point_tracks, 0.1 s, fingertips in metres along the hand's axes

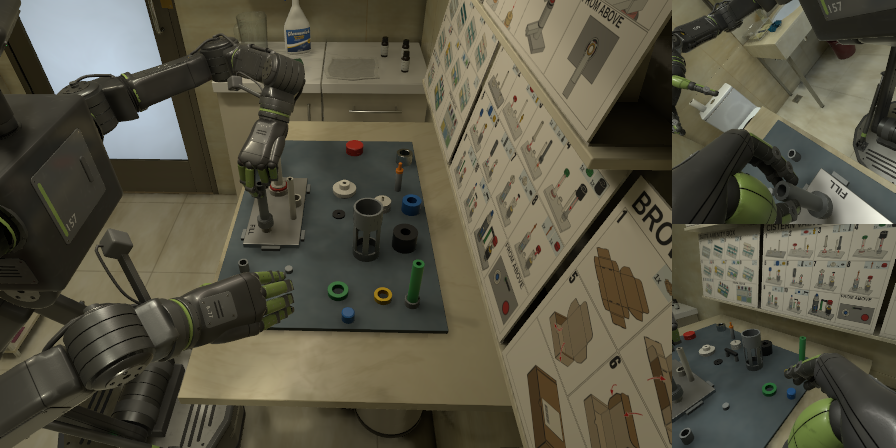R -134 99 628, -6 14 99, 95 -30 10, 96, tips 15 -12 123, 21 106 124, 4 106 125, -13 107 122, -28 104 102. L -153 -74 884, 1 74 67, 41 -61 68, 11, tips 14 -32 124, 24 -57 125, 6 -59 125, -10 -42 56, -22 -42 51. Base. Camera 674, 0 -74 -67
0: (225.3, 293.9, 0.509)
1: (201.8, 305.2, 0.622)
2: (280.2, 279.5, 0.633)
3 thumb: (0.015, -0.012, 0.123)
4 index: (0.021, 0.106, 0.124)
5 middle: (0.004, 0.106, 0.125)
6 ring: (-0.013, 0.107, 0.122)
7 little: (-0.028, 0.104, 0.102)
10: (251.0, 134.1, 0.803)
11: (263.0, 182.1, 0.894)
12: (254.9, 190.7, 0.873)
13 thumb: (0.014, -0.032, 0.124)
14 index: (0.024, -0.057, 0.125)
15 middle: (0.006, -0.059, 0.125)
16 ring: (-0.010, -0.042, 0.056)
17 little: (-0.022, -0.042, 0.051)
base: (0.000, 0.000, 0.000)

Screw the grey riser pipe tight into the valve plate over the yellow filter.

0: (225.4, 294.2, 0.509)
1: (201.8, 305.3, 0.622)
2: (280.3, 279.6, 0.633)
10: (251.1, 134.9, 0.803)
11: (263.1, 184.8, 0.889)
12: (254.8, 188.8, 0.879)
13 thumb: (0.014, -0.043, 0.121)
14 index: (0.023, -0.053, 0.124)
15 middle: (0.006, -0.054, 0.124)
16 ring: (-0.011, -0.042, 0.056)
17 little: (-0.021, -0.042, 0.051)
